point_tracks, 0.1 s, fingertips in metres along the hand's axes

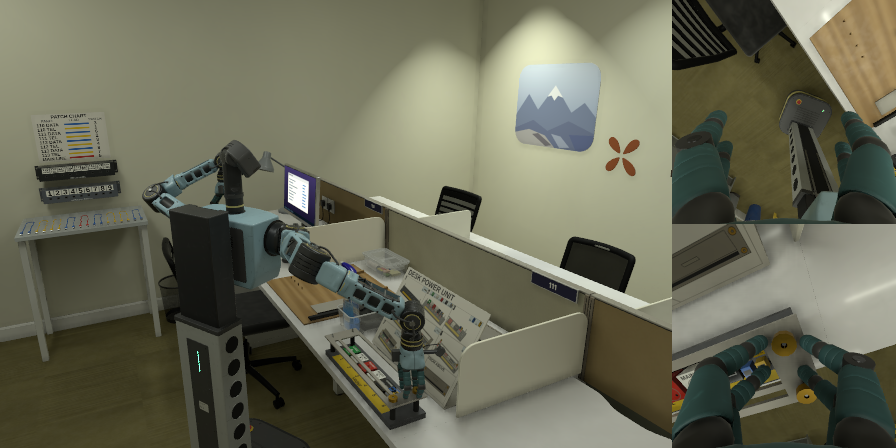R 206 454 1384, 2 96 28, 7 28 -96, 31, tips 19 -24 131, 19 24 131, -19 23 131, -19 -23 131. L -458 -50 2117, 2 96 29, 97 6 -25, 112, tips 19 66 131, 19 -66 131, -19 -66 131, -19 66 131. Base. Camera 1672, -2 -96 -28
0: (410.5, 349.2, 1.350)
1: (407.7, 382.5, 1.408)
2: (411.7, 393.6, 1.359)
3 thumb: (0.019, -0.024, 0.131)
4 index: (0.019, 0.024, 0.131)
5 middle: (-0.019, 0.023, 0.131)
6 ring: (-0.019, -0.023, 0.131)
10: (224.0, 183.3, 2.082)
11: (240.7, 212.0, 2.101)
12: (212.1, 210.4, 2.133)
13 thumb: (0.019, 0.066, 0.131)
14 index: (0.019, -0.066, 0.131)
15 middle: (-0.019, -0.066, 0.131)
16 ring: (-0.019, 0.066, 0.131)
base: (0.000, 0.000, 0.000)

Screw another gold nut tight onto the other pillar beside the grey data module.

0: (412.9, 351.7, 1.339)
1: (404.7, 386.6, 1.391)
2: (419.5, 394.6, 1.355)
5 middle: (-0.019, 0.023, 0.130)
